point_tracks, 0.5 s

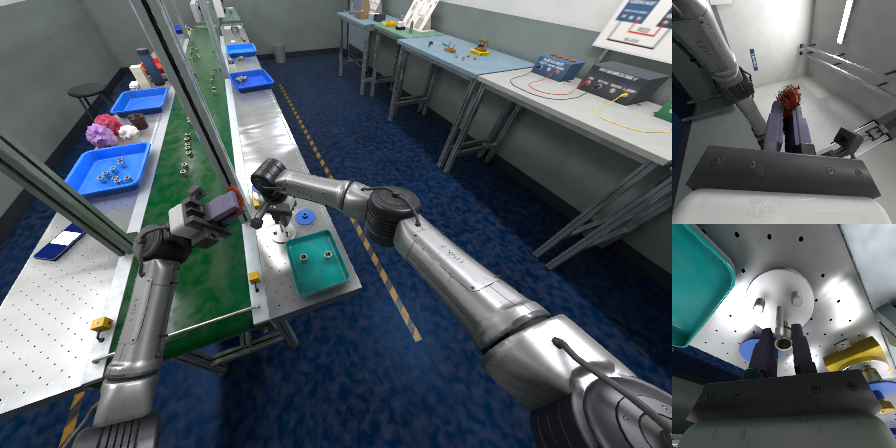R -171 -18 722, 1 61 79, -98 -15 13, 21. L -194 -38 426, 87 -47 -14, -31 -30 -90, 8. Base. Head -38 50. Camera 593, 0 -64 -77
0: (273.4, 190.7, 0.627)
1: (287.9, 218.5, 0.719)
2: (276.0, 216.6, 0.725)
10: (184.1, 232.4, 0.443)
11: (227.5, 200.2, 0.414)
12: (238.0, 205.7, 0.438)
base: (0.000, 0.000, 0.000)
head: (-0.665, 0.874)

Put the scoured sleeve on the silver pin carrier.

0: (274.3, 193.4, 0.634)
1: (285.4, 220.1, 0.728)
2: (279.6, 219.2, 0.731)
10: (184.0, 232.4, 0.443)
11: (228.9, 201.0, 0.417)
12: (236.7, 205.0, 0.435)
head: (-0.664, 0.874)
